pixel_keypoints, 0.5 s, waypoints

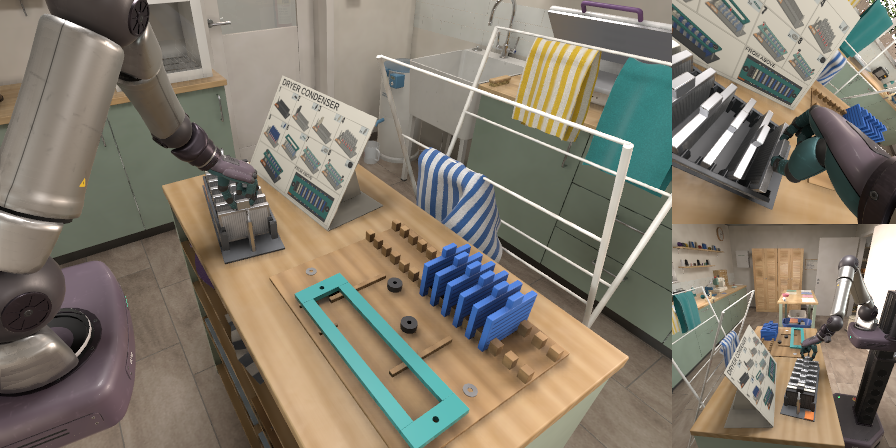R -217 -51 966, 1 81 58, 92 -23 31, 14, tips 16 27 124, 16 66 125, 6 45 62, -10 43 56, -22 42 51. Base. Camera 639, 0 -81 -59

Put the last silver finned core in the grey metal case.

R406374468402452468424445473t500488500i500511500m500499505r500498503l501498504 B500500500
